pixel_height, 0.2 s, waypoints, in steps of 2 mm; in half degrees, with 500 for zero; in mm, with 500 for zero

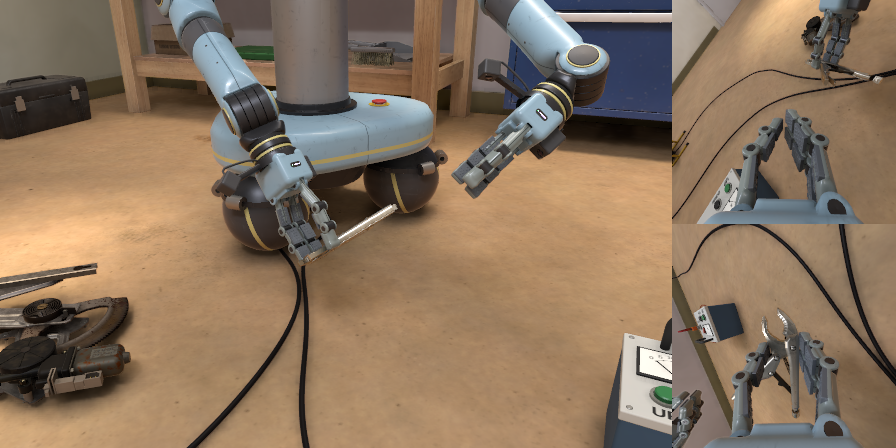R -27 342 684, 45 77 -46, -58 64 50, 38. L 170 237 665, -73 51 -44, -12 54 83, 4. Camera 502, -1 41 91, 100 2 0

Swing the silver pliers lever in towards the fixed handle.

R363246082491487493462 L459187128500500498496
